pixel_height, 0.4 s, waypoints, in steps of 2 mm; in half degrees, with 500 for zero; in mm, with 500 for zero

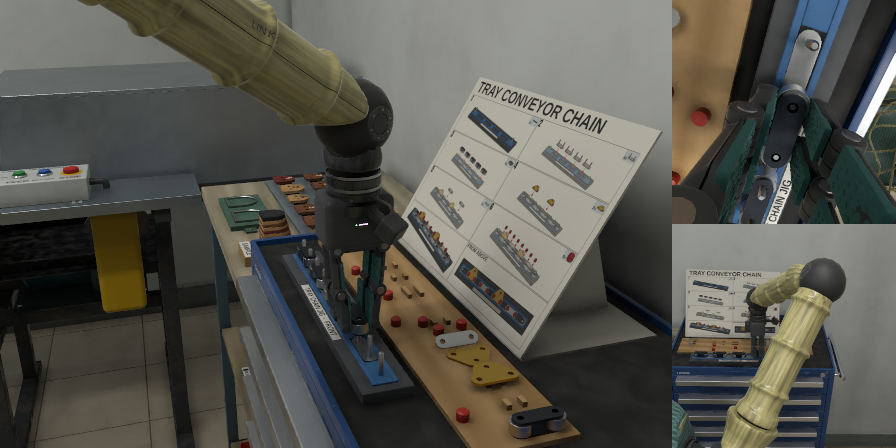R 18 387 742, 0 100 -1, -95 0 -30, 22. Camera 1400, 0 35 94, 100 1 0

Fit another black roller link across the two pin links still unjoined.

R353314502500500500478
